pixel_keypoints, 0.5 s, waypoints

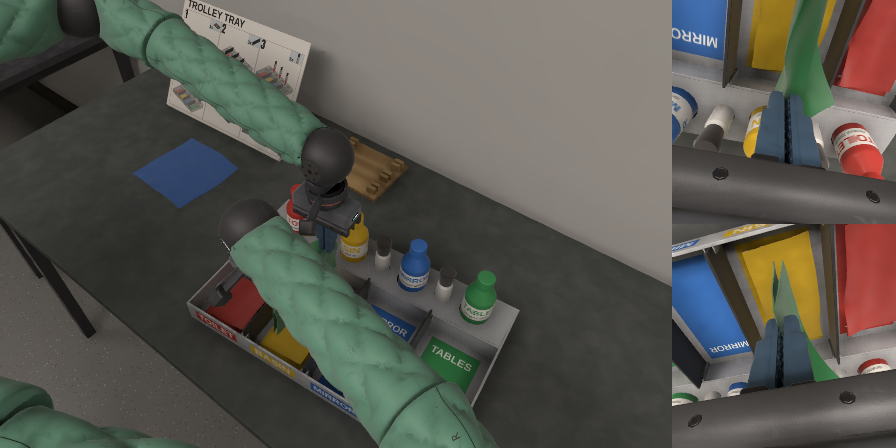R -94 122 896, 10 54 83, -84 -41 36, 2. L -16 36 974, 0 67 74, -84 -41 36, 2. Base. Camera 922, 0 -67 -75

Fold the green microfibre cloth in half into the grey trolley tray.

R429555499450612499436601501 L490458500483523501496532499 B509404500
